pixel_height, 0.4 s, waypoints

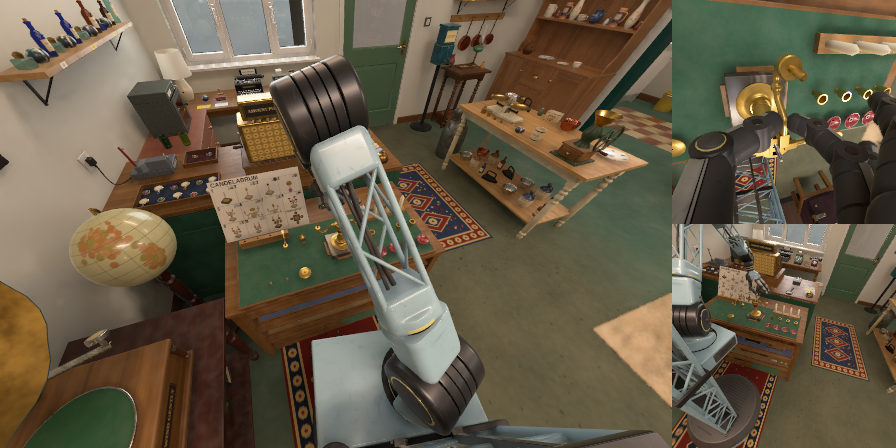R -1 688 702, 34 94 2, 89 -33 30, 2, tips 0 -13 175, 30 95 176, 0 12 178, -30 99 175. Base. Head -8 49. Camera 909, 0 75 66, 100 0 0

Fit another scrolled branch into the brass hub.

R335207223504499501498t500523488i500500500m500466480r500500500 B500500500 E499500
